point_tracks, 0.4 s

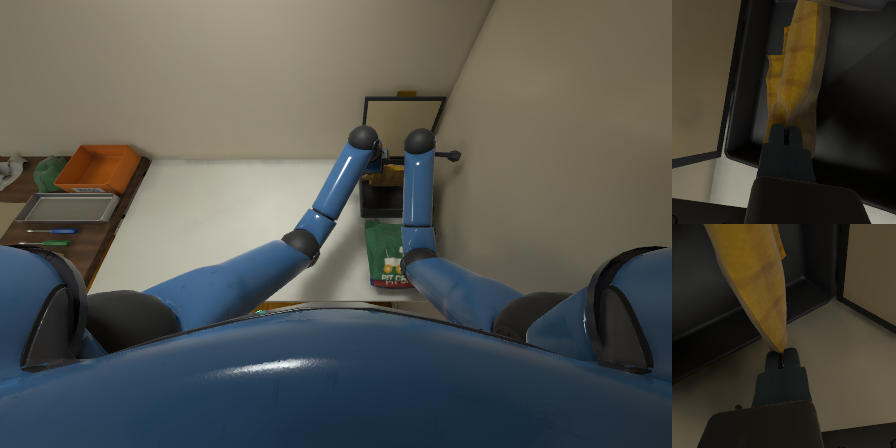R 312 -199 787, 42 5 91, 0 -100 5, 2. L 151 -201 782, 36 5 93, 1 100 -6, 2. Base. Head 0 63. Camera 752, 0 -45 -89
0: (421.5, 155.3, 0.678)
1: (424.0, 169.5, 0.786)
2: (423.9, 163.2, 0.787)
10: (371.0, 153.7, 0.670)
11: (378.3, 168.6, 0.781)
12: (378.2, 162.4, 0.783)
base: (0.000, 0.000, 0.000)
head: (0.003, 1.098)

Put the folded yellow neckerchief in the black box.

0: (420.8, 163.1, 0.684)
1: (423.4, 176.5, 0.792)
2: (423.2, 171.0, 0.793)
10: (371.2, 161.7, 0.677)
11: (378.0, 175.8, 0.788)
12: (377.8, 170.3, 0.789)
